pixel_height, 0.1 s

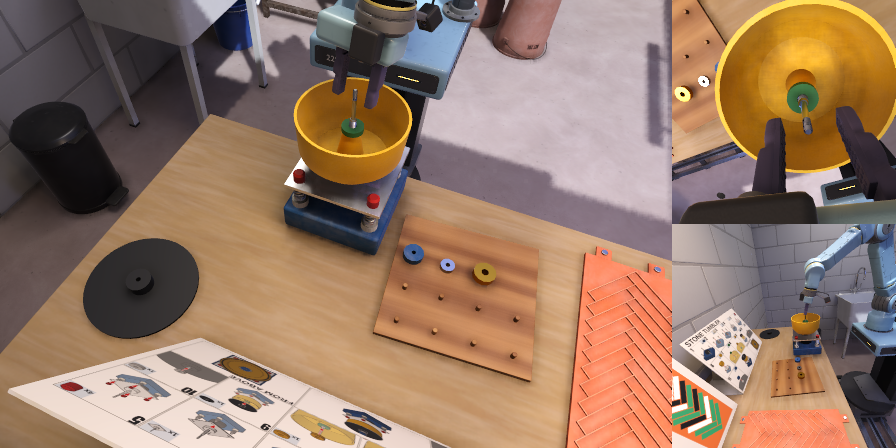R 51 364 459, -12 98 -17, -83 0 56, 38. Base. Camera 605, 2 82 58, 100 -3 0

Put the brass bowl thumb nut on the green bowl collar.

R374078269501498500500 B500500500
